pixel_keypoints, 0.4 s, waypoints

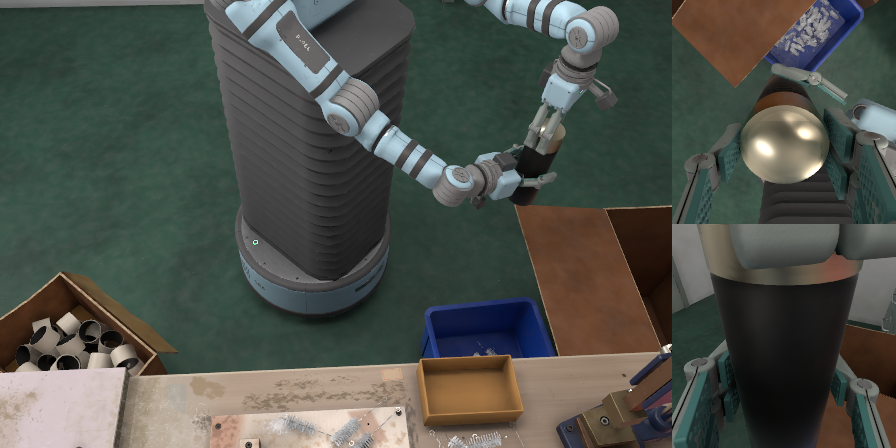R 414 -120 1220, 85 -21 49, 47 72 -50, 60. L 405 -176 1135, -2 58 82, -66 61 -45, 62. Camera 1022, 1 -59 -81

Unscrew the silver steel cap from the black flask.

R657426499688394497710427501 L730290500706382498711343501
